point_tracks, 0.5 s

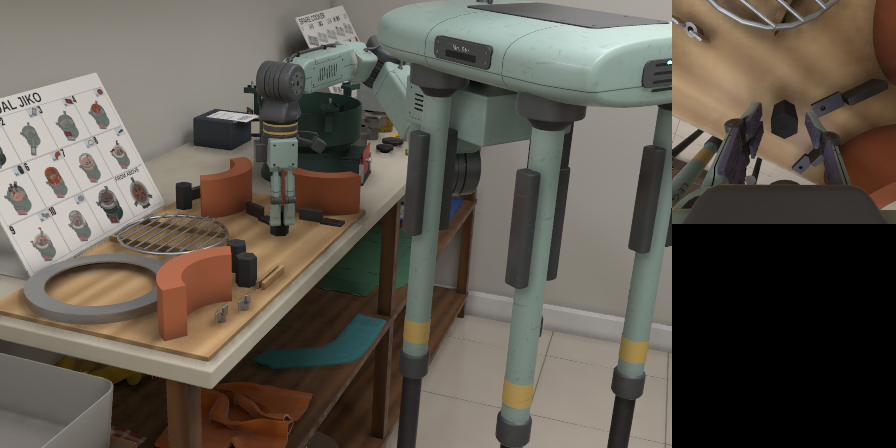R -107 -26 1642, -3 94 35, -22 -34 91, 55. Base. Camera 606, 3 -94 -35
0: (279.0, 147.9, 1.601)
1: (281.7, 216.1, 1.608)
2: (275.1, 203.0, 1.676)
base: (0.000, 0.000, 0.000)

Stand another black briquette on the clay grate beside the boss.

0: (279.1, 148.0, 1.601)
1: (280.0, 212.9, 1.624)
2: (276.6, 206.1, 1.660)
